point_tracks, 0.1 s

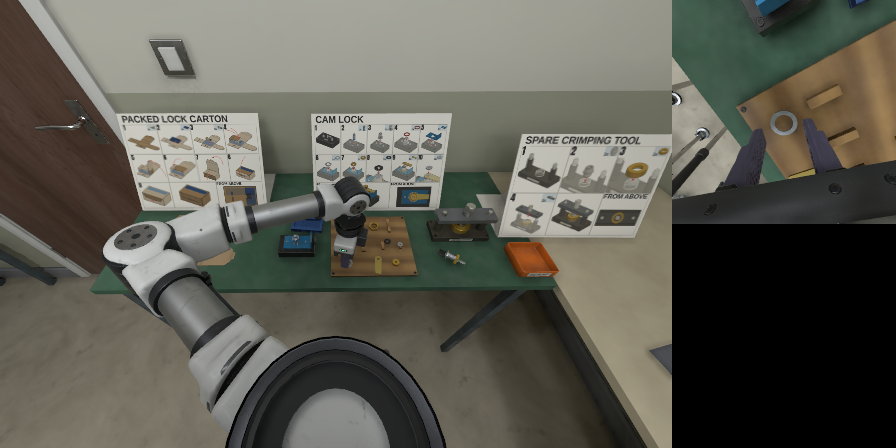R 30 88 699, 0 65 76, 25 -74 63, 42. Base. Head 0 50. Camera 634, 0 -64 -77
0: (347.9, 227.2, 0.608)
1: (343.5, 264.6, 0.679)
2: (348.6, 246.1, 0.718)
base: (0.000, 0.000, 0.000)
head: (-0.002, 0.872)

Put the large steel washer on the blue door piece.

0: (347.8, 227.9, 0.610)
1: (343.4, 265.1, 0.681)
2: (348.5, 246.6, 0.721)
